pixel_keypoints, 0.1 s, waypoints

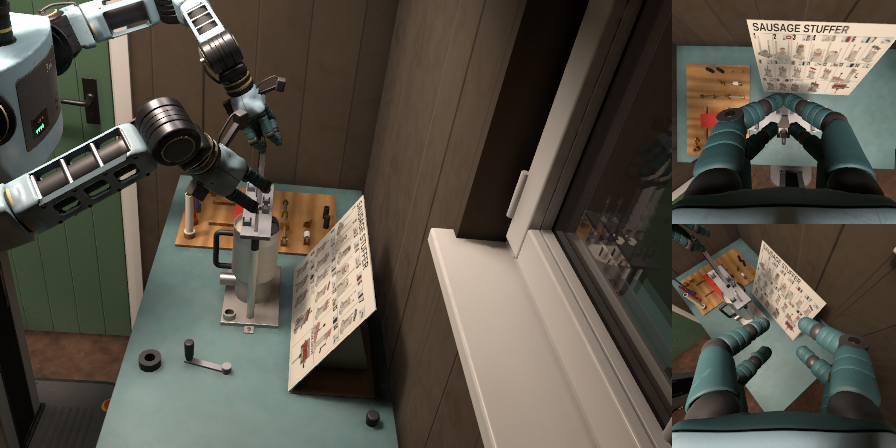R -142 -52 1001, 34 30 89, 78 43 -44, 28, tips 19 -22 131, 19 22 131, -19 22 131, -19 -23 131. L -144 -177 1354, 37 73 57, 6 60 -80, 0, tips 19 6 130, 19 -7 130, -19 -13 131, -19 12 131. Base. Camera 1870, 13 -81 -57

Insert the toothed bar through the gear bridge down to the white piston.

R373407500400440501423461499t500500500i500501500m500501500r500500500 L408309502433383500433375504t500499499i500503498m500516492r500484492 B500500500
